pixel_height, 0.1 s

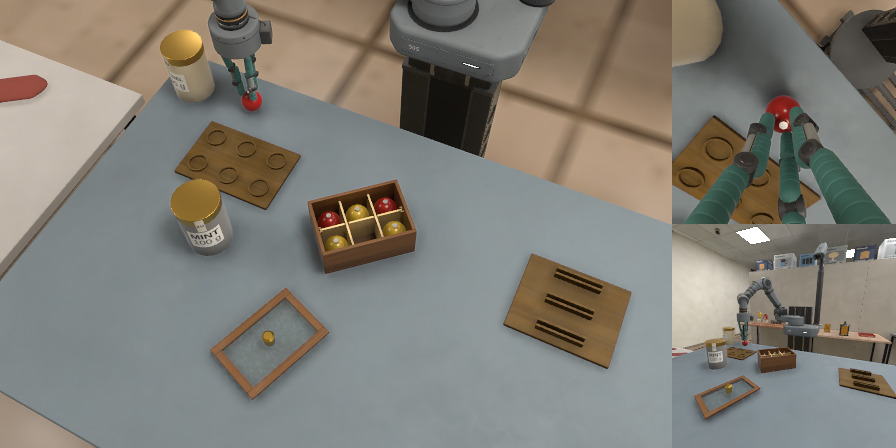R -245 1081 1001, 0 100 0, 50 0 86, 21. Base. Camera 1142, -4 86 51, 100 5 0

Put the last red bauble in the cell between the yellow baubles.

R248088061500500500486 B500500500
